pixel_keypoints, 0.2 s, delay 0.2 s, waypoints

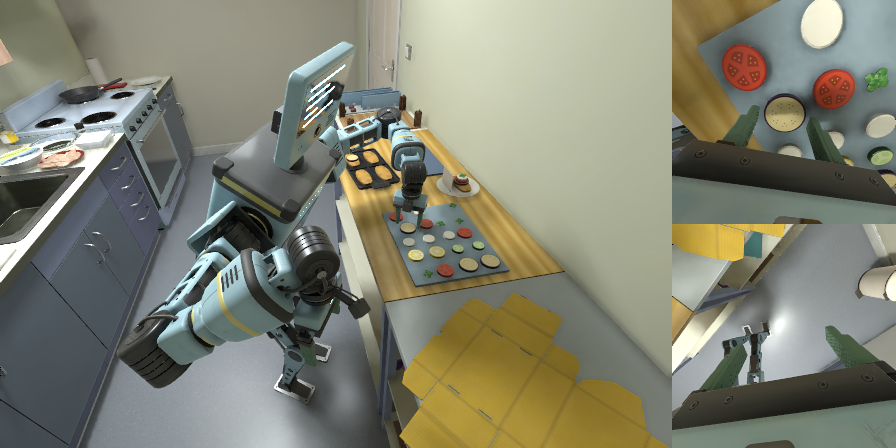R -24 210 650, 6 78 62, -36 60 -72, 110. L 267 -6 1238, 5 79 62, 90 24 -37, 67. Base. Camera 823, -6 -78 -62

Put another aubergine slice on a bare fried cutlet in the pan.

R481600500 L574463506581505507561498504 B500500500
